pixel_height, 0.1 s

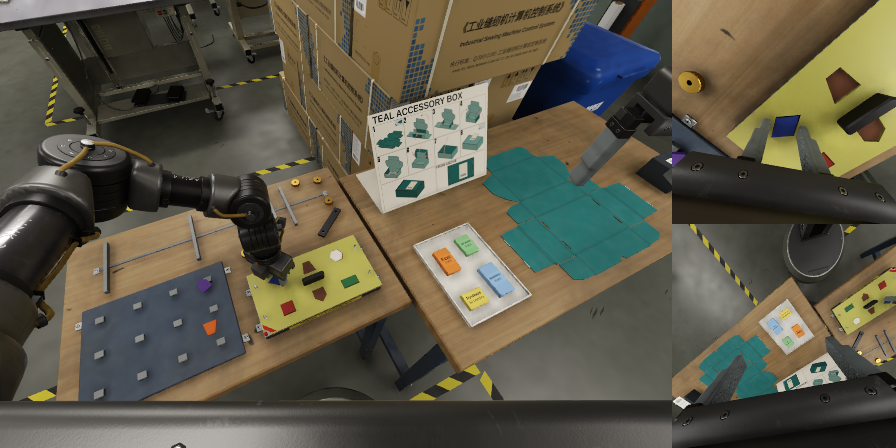R 362 259 261, 0 100 0, -100 0 0, 110. L -157 707 336, 0 100 0, 87 0 -49, 38. Base. Head 0 54. Camera 743, 0 81 58, 100 0 0

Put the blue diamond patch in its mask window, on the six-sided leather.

R630173484 L269275055501507500500 B500500500
